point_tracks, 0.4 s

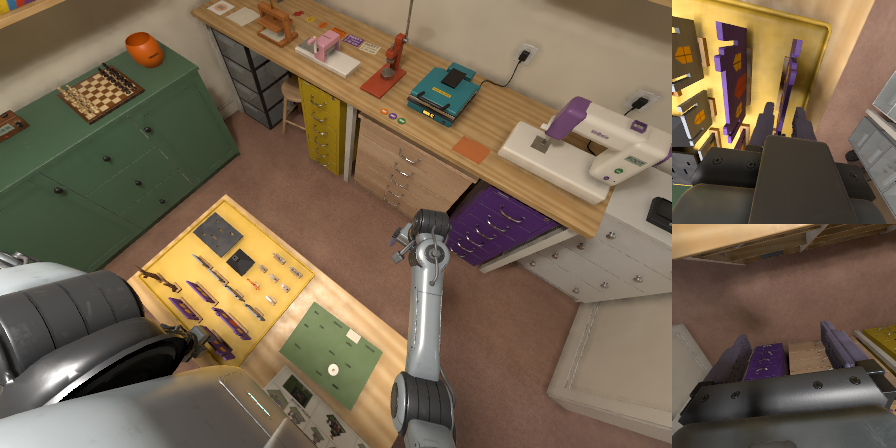R 223 87 776, 0 41 91, -78 -57 25, 94. L -439 403 844, 0 40 91, -62 72 -32, 28. Base. Head 39 66. Camera 1055, 0 -41 -91
0: (418.0, 237.1, 0.666)
1: (422.1, 261.9, 0.761)
2: (391.0, 240.0, 0.790)
10: (186.7, 342.8, 0.734)
11: (200.4, 347.6, 0.836)
12: (211.5, 335.4, 0.851)
base: (0.000, 0.000, 0.000)
head: (0.676, 1.151)

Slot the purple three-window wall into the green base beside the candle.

0: (418.2, 237.3, 0.666)
1: (422.3, 262.1, 0.761)
2: (391.2, 240.2, 0.790)
10: (192.4, 342.6, 0.762)
11: (204.9, 347.4, 0.864)
12: (215.6, 335.6, 0.879)
